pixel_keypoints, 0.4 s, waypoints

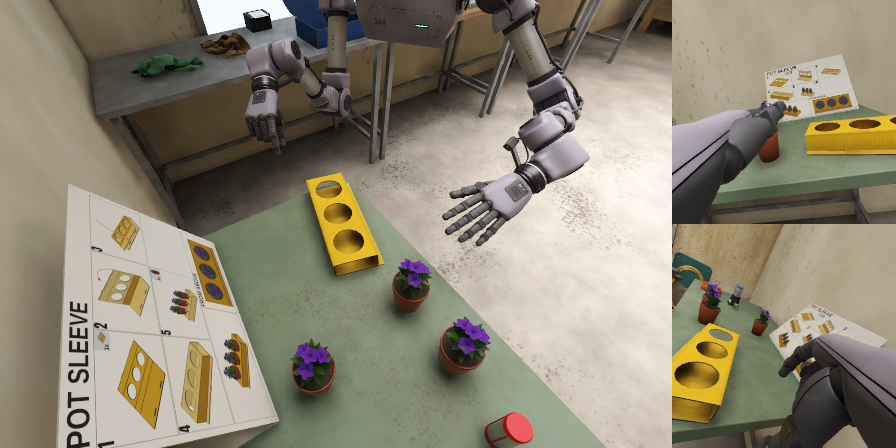R -146 -195 784, 18 88 44, -11 46 -88, 47, tips 15 4 124, 24 88 125, 5 43 74, -11 40 66, -27 37 59. L 264 -16 671, -55 51 66, 62 -28 73, 29, tips 56 -104 74, 31 -145 95, 5 -151 105, -20 -145 97, -44 -123 85. Base. Camera 1445, -4 -66 -75

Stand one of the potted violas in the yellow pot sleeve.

R435296527442370516437374502t500500500i500500500m500500500r500500500l500500500 L738486386667517391670542371i500500500m500497496r500500500l500499499
